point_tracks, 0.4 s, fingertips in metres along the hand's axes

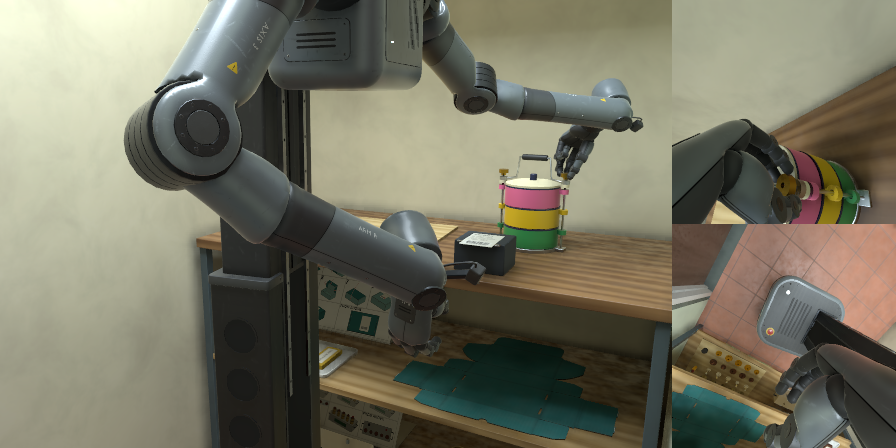R 162 162 935, 46 17 87, -37 93 1, 35, tips 17 21 124, 26 72 125, 6 73 124, -15 73 121. L 599 -131 1496, -29 94 19, 2 21 -98, 24, tips 17 -27 123, 25 -67 124, 6 -67 124, -13 -40 60. Base. Camera 1244, -1 -98 -21
0: (408.9, 321.5, 0.830)
1: (441.5, 307.5, 0.934)
2: (428.8, 338.9, 0.935)
3 thumb: (0.017, 0.021, 0.124)
4 index: (0.026, 0.072, 0.125)
5 middle: (0.006, 0.073, 0.124)
6 ring: (-0.015, 0.073, 0.121)
10: (584.5, 127.1, 1.473)
11: (570.5, 173.2, 1.474)
12: (563.5, 171.1, 1.517)
13 thumb: (0.017, -0.027, 0.123)
14 index: (0.025, -0.067, 0.124)
15 middle: (0.006, -0.067, 0.124)
16 ring: (-0.013, -0.040, 0.060)
base: (0.000, 0.000, 0.000)

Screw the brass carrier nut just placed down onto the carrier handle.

0: (408.3, 321.3, 0.830)
1: (440.9, 307.3, 0.934)
2: (428.3, 338.7, 0.935)
10: (583.9, 127.1, 1.473)
11: (570.3, 173.2, 1.474)
12: (562.8, 171.0, 1.519)
13 thumb: (0.017, -0.026, 0.123)
14 index: (0.025, -0.068, 0.124)
15 middle: (0.006, -0.068, 0.125)
16 ring: (-0.013, -0.040, 0.066)
